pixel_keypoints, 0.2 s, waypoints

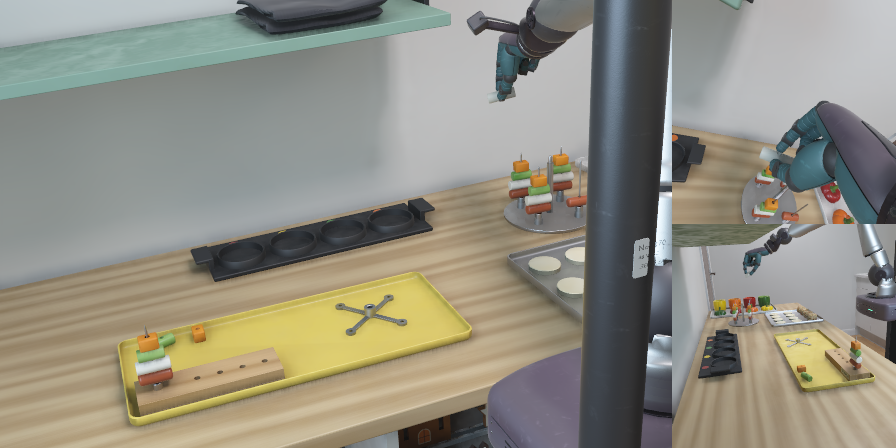R 279 -227 1407, -8 72 69, 1 -70 72, 3, tips 16 34 124, 16 59 126, 6 44 68, -10 41 60, -22 40 55. Base. Camera 1498, -9 -91 -41

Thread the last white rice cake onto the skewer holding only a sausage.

R708203514687299513684291510t501503499i500496499m500500500r500500500l500500500 B500500500
